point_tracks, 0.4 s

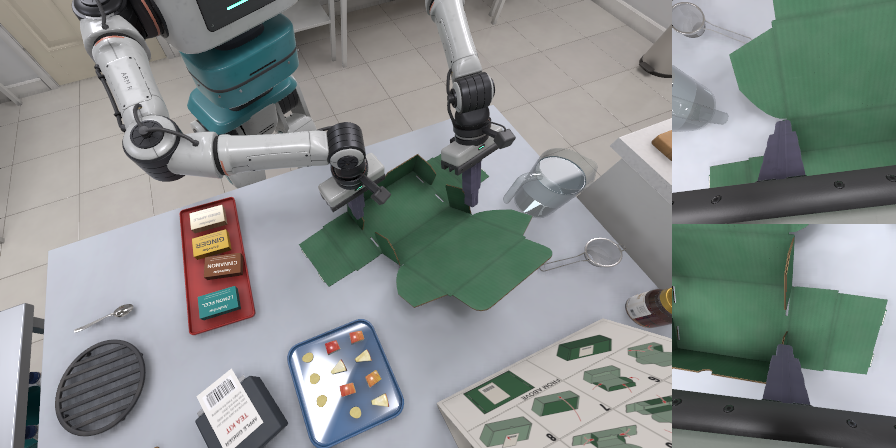R 52 -28 758, 14 39 91, -83 54 -10, 0. L 322 -57 748, 27 72 64, -82 52 -24, 0. Base. Camera 1496, -4 -47 -88
0: (352.1, 186.6, 0.648)
1: (360.2, 209.1, 0.759)
2: (353.3, 213.5, 0.757)
10: (470.6, 155.9, 0.672)
11: (467.3, 201.1, 0.746)
12: (473.3, 196.9, 0.751)
base: (0.000, 0.000, 0.000)

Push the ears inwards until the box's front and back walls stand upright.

0: (352.1, 190.6, 0.660)
1: (360.1, 212.7, 0.770)
2: (353.3, 217.1, 0.768)
10: (454.2, 141.7, 0.692)
11: (452.6, 187.0, 0.766)
12: (458.5, 183.0, 0.771)
